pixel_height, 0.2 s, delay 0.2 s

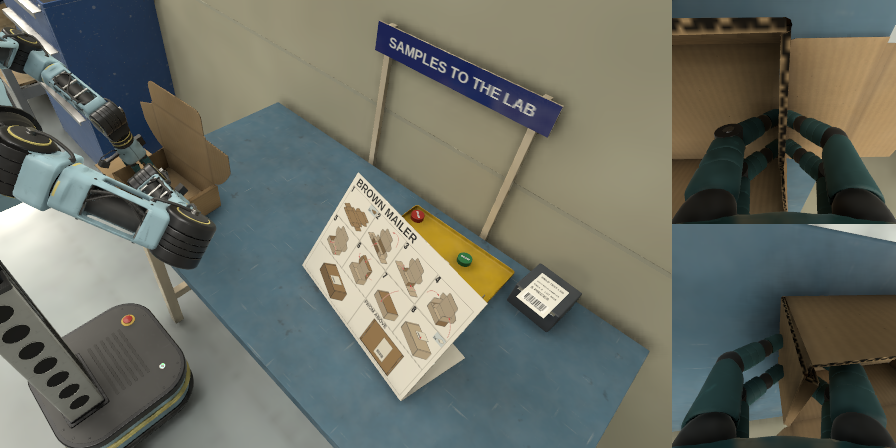R -356 917 848, 14 91 38, -79 -13 60, 3, tips 18 -6 129, 19 13 130, -19 12 130, -19 -6 127. L -525 931 1037, 15 98 16, -74 0 67, 0, tips 18 4 130, 19 -8 131, -19 -7 129, -19 5 129. Base. Camera 956, 4 73 68, 100 -6 0

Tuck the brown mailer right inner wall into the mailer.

R186216041508495510497t500522486i500469480m500468479r500524484 L144175015499500502501t500504500i500497500m500497500r500503500
